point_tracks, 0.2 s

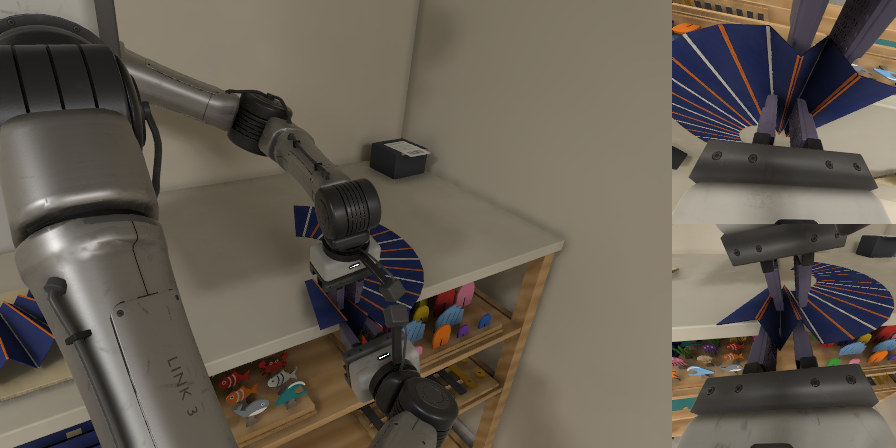R 31 164 716, -42 -44 79, 90 -31 31, 23. L 12 112 756, -2 77 64, -88 29 -38, 19. Base. Camera 1315, 7 -89 -46
0: (396.9, 386.6, 0.621)
1: (342.8, 335.9, 0.709)
2: (367.5, 325.3, 0.723)
10: (345.1, 236.4, 0.680)
11: (332.0, 296.7, 0.749)
12: (353.2, 288.3, 0.764)
base: (0.000, 0.000, 0.000)

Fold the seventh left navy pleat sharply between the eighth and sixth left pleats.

0: (396.7, 387.7, 0.622)
1: (342.8, 336.5, 0.710)
2: (367.4, 325.8, 0.723)
10: (352.9, 235.1, 0.685)
11: (333.0, 296.5, 0.749)
12: (355.8, 289.0, 0.766)
